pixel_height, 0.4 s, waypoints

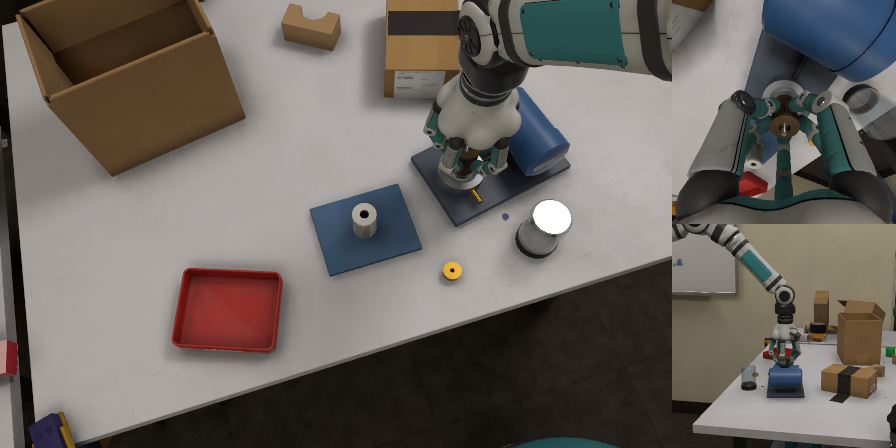R 137 704 398, 0 100 0, -2 0 -100, 28, tips 0 -22 146, 22 -7 146, 14 18 147, -13 17 146, -20 -7 146. Camera 791, -6 92 39, 100 6 0

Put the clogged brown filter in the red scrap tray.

R466147098500498500485t500512494i486505493m490486491r510486491l513505493
